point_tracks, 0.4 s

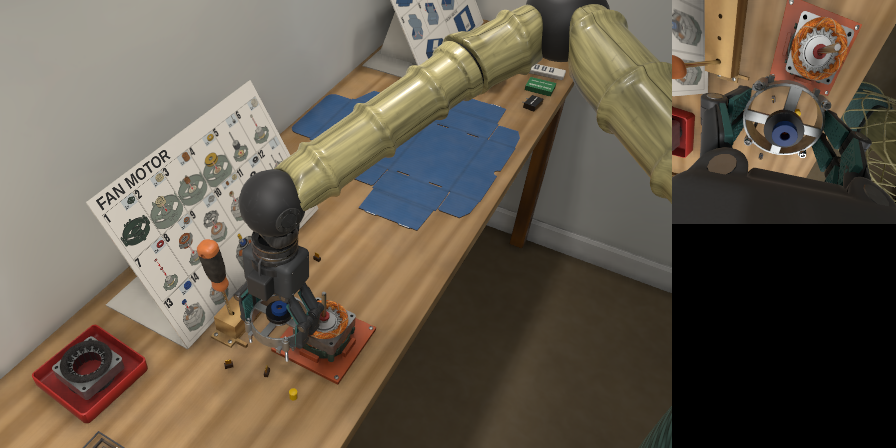R -86 145 1009, -2 75 67, 86 35 -37, 87. Camera 921, 0 -74 -68
0: (275.3, 262.5, 0.929)
1: (250.1, 304.1, 1.029)
2: (308.2, 332.5, 0.990)

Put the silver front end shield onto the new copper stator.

0: (314.1, 214.8, 0.937)
1: (290.6, 262.3, 1.035)
2: (340.3, 284.4, 1.001)
